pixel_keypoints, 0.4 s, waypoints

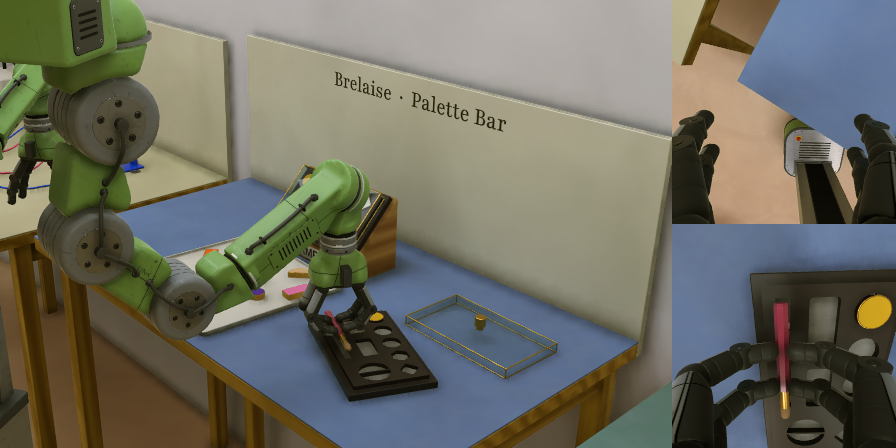R 2 176 1499, -1 92 38, 96 -10 27, 6, tips 19 -11 131, 18 11 130, -18 11 131, -18 -11 132. L -586 -50 1837, -1 92 38, 96 11 -25, 126, tips 18 74 147, 18 -74 147, -18 -74 147, -18 74 147. Base. Camera 772, 1 -92 -38

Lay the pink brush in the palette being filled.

R501566504495665504506662503t500505496i500493496m500492495r500510494 L207378500246468500183456500 B500500500
